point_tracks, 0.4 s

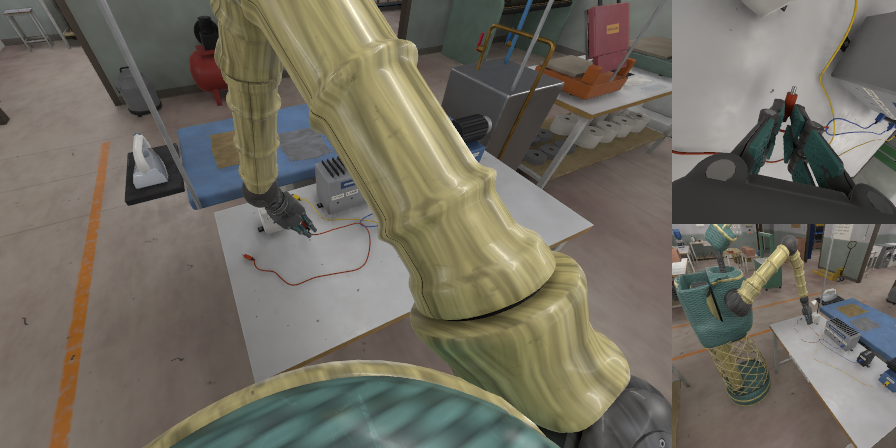R -91 11 882, 39 41 82, 70 -71 2, 11. Base. Head -26 47. Camera 738, 0 -68 -73
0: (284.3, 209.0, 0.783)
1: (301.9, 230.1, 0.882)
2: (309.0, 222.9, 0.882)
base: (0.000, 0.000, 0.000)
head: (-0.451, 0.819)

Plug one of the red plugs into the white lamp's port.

0: (256.4, 214.8, 0.759)
1: (279.7, 236.8, 0.853)
2: (285.0, 233.0, 0.851)
